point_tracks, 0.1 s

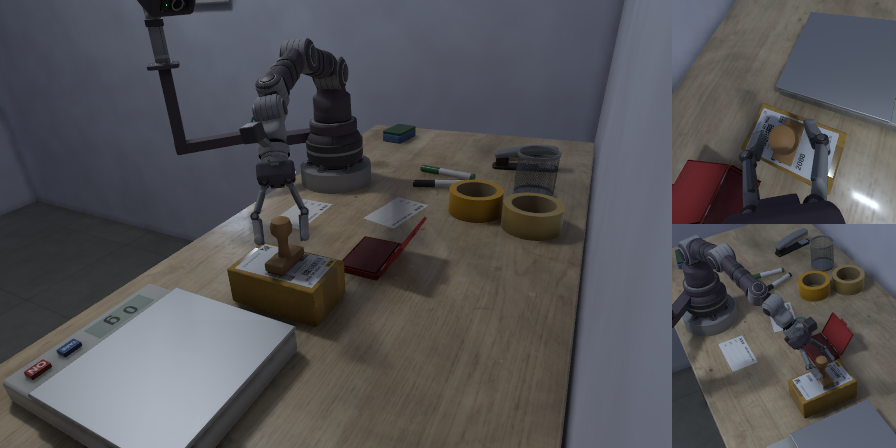R -76 12 636, 12 97 -22, -99 10 -8, 50. Camera 413, -6 -89 -46
0: (273.2, 152.2, 0.663)
1: (305.6, 229.3, 0.639)
2: (255.5, 234.4, 0.633)

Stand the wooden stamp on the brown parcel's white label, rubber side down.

0: (273.1, 151.5, 0.662)
1: (319.6, 227.2, 0.640)
2: (241.0, 235.3, 0.631)
